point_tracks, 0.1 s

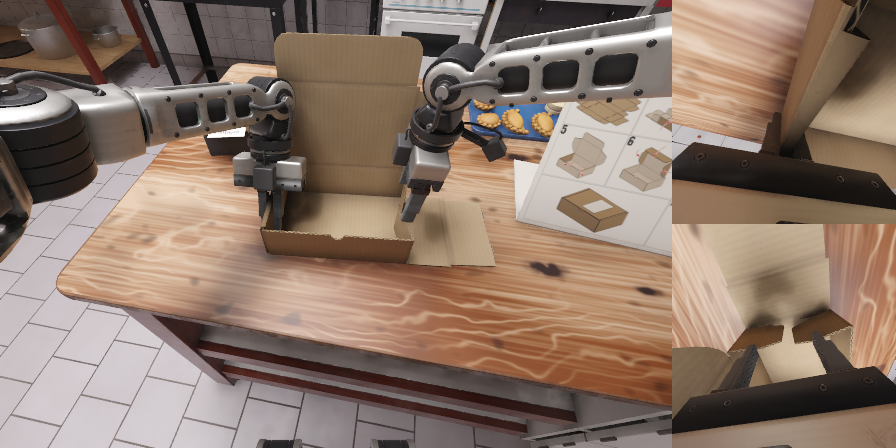R 122 -48 536, -9 59 80, -10 79 -60, 75. L -115 1 560, -7 91 41, 99 10 -4, 10. Base. Head 0 52. Camera 472, 0 -62 -78
0: (429.7, 138.0, 0.440)
1: (405.5, 175.3, 0.564)
2: (407.6, 216.7, 0.507)
10: (269.6, 156.3, 0.511)
11: (278.9, 224.2, 0.559)
12: (262.4, 222.5, 0.561)
base: (0.000, 0.000, 0.000)
head: (0.000, 0.901)

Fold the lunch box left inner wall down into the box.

0: (428.1, 151.0, 0.458)
1: (406.1, 185.9, 0.582)
2: (408.8, 227.4, 0.521)
10: (270.8, 158.5, 0.517)
11: (276.1, 225.7, 0.564)
12: (261.3, 223.6, 0.565)
head: (-0.001, 0.899)
